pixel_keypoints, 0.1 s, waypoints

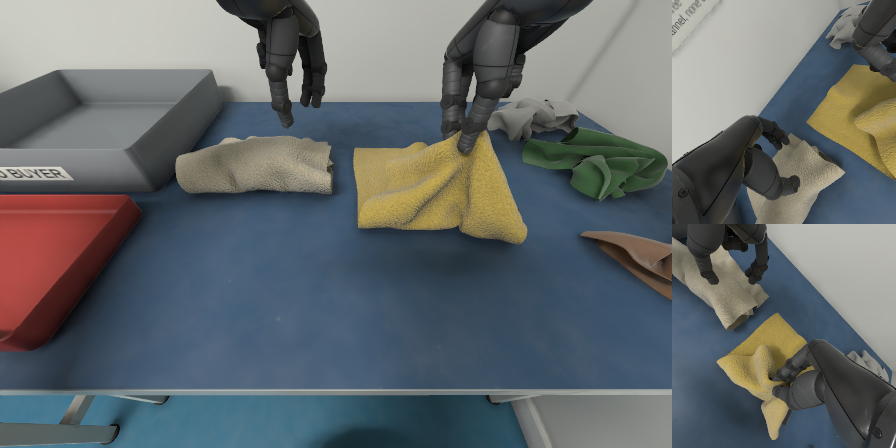R 137 -96 261, 1 86 51, -17 -50 85, 0, tips 16 35 125, 24 49 125, 6 50 125, -10 43 56, -22 42 51. L -48 -156 311, 0 66 75, -38 69 -61, 49, tips 15 -15 124, 24 -78 126, 6 -78 125, -10 -40 66, -21 -39 59. Base. Head 0 20. Camera 1033, 0 -66 -75

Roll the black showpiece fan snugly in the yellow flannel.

R683138360638384420625376422t504538480i493482491m499483490r499499500l500500501 L449132501450339496475307505t500500500i500500500m500499500r500500500l500500500 B500500500 E497500
